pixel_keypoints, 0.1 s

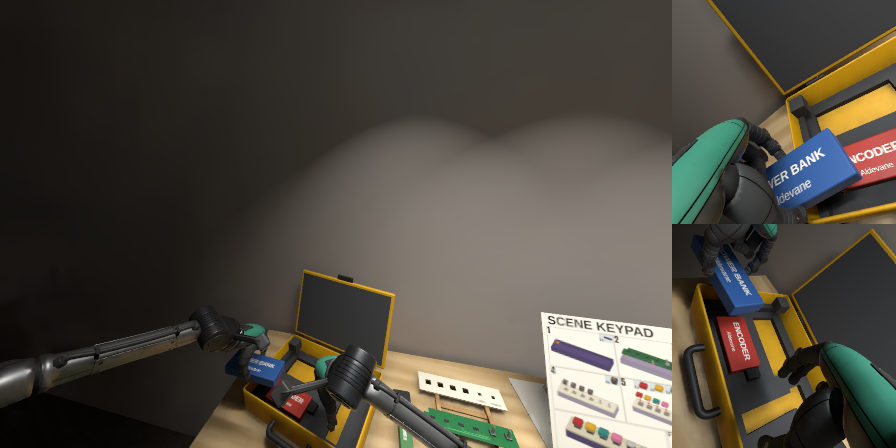R -20 379 475, -1 96 28, -26 -28 93, 65, tips 15 7 124, 23 87 126, 6 87 125, -10 40 66, -22 40 59. L -206 357 574, -3 96 28, -25 27 -93, 35, tips 14 -12 124, 15 -80 125, 6 -45 63, -10 -43 56, -22 -42 51. Base. Camera 1423, 2 -96 -28

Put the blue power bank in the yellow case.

R491698502496800495486735507t500501500i500500500m500500500r500500499l501500500 L416646501416715513424696489t502485498i501513499m500500500r500500500l500500500 B501495451
